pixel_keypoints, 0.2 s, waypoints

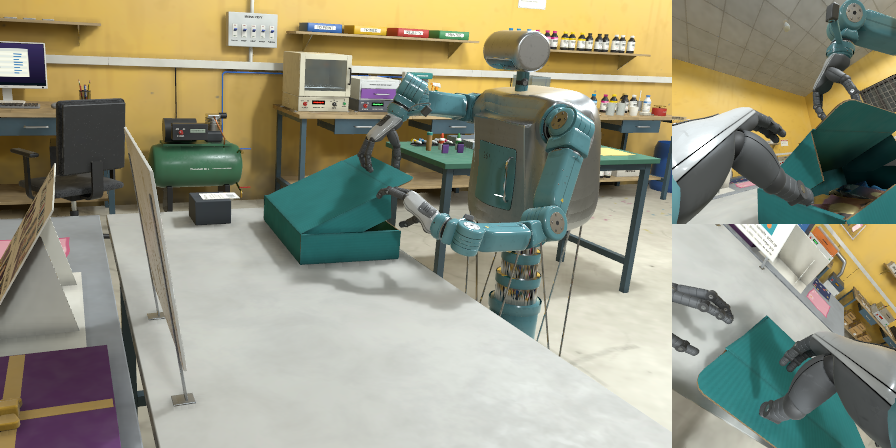R 127 -160 1830, 8 95 31, -95 17 -27, 61, tips 15 8 125, 22 84 125, 4 85 125. L 148 -39 1718, -60 9 79, 53 78 32, 85, tips 15 3 125, 21 -97 126, 4 -97 126. Base. Camera 568, 5 -96 -27

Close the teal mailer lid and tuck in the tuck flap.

R541349492561409494530419493t500500500i500500500m500500500 L581461507560496505541449512t500500500i500499500m500500500 B500500500
